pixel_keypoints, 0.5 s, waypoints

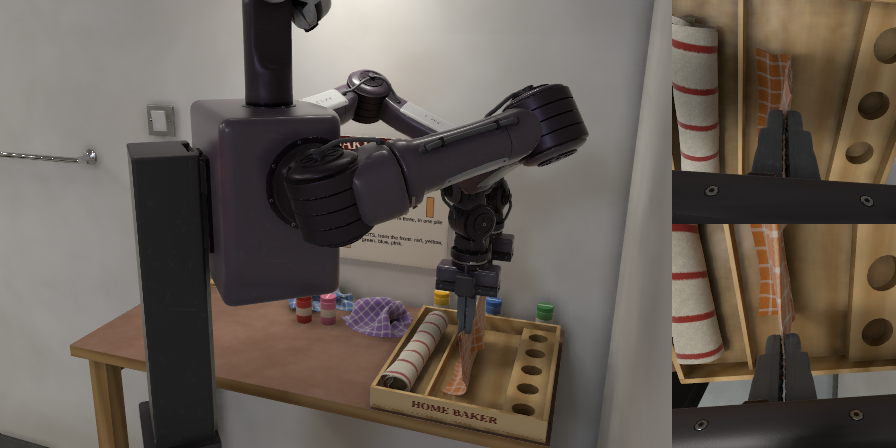R 242 191 1216, 0 96 27, 93 10 -34, 2. L 316 137 1397, 0 96 28, 93 10 -35, 2. Base. Camera 672, 0 -96 -28

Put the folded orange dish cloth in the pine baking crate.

R651611501646700499660702497 L665558503674638499661636501 B500500500
